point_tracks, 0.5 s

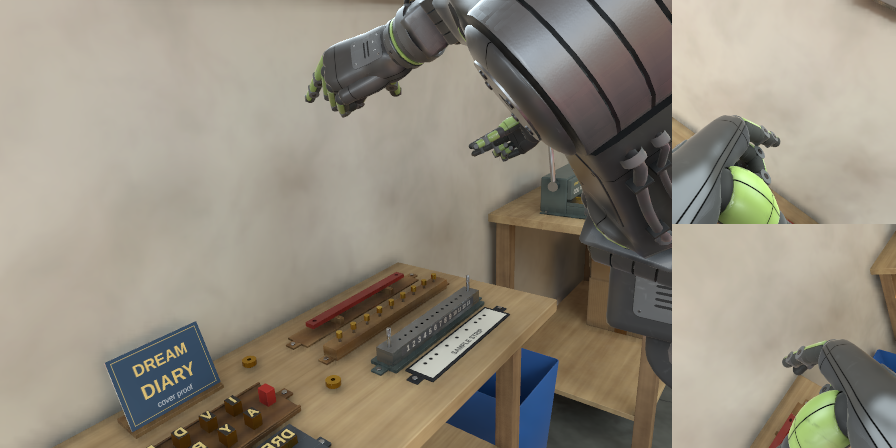R 300 -164 1085, -87 43 24, 23 -9 97, 96, tips 15 -12 123, 24 105 124, 6 106 125, -10 40 66, -21 39 59. L 23 -180 698, 2 24 97, 100 -8 0, 72, tips 15 12 123, 16 -105 124, 6 -43 74, -10 -40 66, -21 -39 59. Base. Camera 538, -8 -95 -29
0: (530.1, 119.1, 1.056)
1: (476.9, 144.2, 1.029)
2: (474.8, 147.5, 1.141)
3: (0.015, -0.012, 0.123)
4: (0.024, 0.105, 0.124)
5: (0.006, 0.106, 0.125)
6: (-0.010, 0.040, 0.066)
7: (-0.021, 0.039, 0.059)
10: (353.1, 40.3, 0.582)
11: (384.8, 89.3, 0.698)
12: (318.2, 94.8, 0.698)
13: (0.015, 0.012, 0.123)
14: (0.016, -0.105, 0.124)
15: (0.006, -0.043, 0.074)
16: (-0.010, -0.040, 0.066)
17: (-0.021, -0.039, 0.059)
base: (0.000, 0.000, 0.000)

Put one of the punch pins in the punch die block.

0: (530.7, 119.2, 1.056)
1: (477.4, 144.5, 1.034)
2: (475.5, 147.5, 1.137)
3: (0.015, -0.002, 0.124)
4: (0.024, 0.092, 0.125)
5: (0.006, 0.096, 0.125)
10: (342.3, 58.8, 0.588)
11: (378.1, 106.3, 0.700)
12: (319.8, 110.0, 0.706)
13: (0.015, 0.002, 0.124)
14: (0.015, -0.096, 0.125)
